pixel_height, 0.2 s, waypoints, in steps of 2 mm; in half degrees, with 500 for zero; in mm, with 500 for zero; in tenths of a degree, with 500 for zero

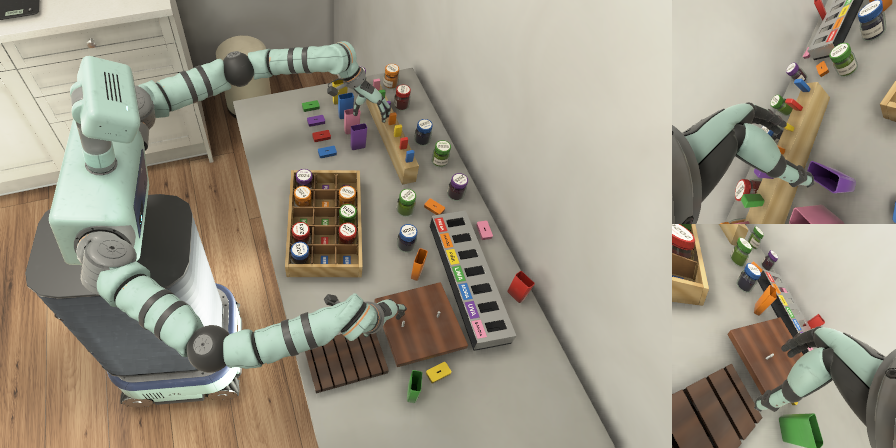R 107 1175 532, 0 100 0, 82 0 58, 72, tips 12 -3 105, 18 81 105, 3 82 105. L 102 1159 1177, 0 100 0, -97 0 26, 72, tips 13 3 105, 18 -81 106, 3 -81 106. Base. Camera 2158, 0 82 57, 100 0 0

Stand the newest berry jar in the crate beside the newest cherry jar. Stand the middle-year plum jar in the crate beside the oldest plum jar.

R381322492500500500501t500500500i500500500m500500500 L369114500500501500501t500500500i500500500m500501500 B501502501
